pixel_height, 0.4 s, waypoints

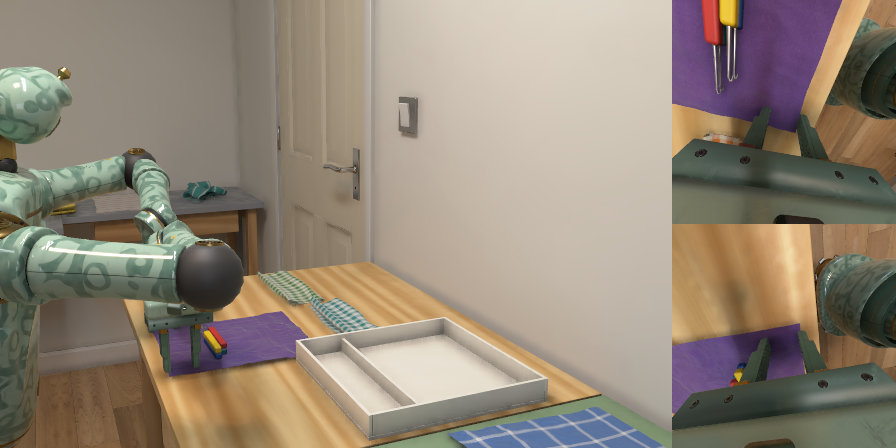R -277 501 1173, 0 100 0, -92 0 -40, 39. L -355 501 1366, -1 100 0, -92 -1 -39, 38. Base. Camera 521, 0 21 98, 100 1 0

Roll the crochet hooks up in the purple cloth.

R180364014500500500500 L162326013 B500500500
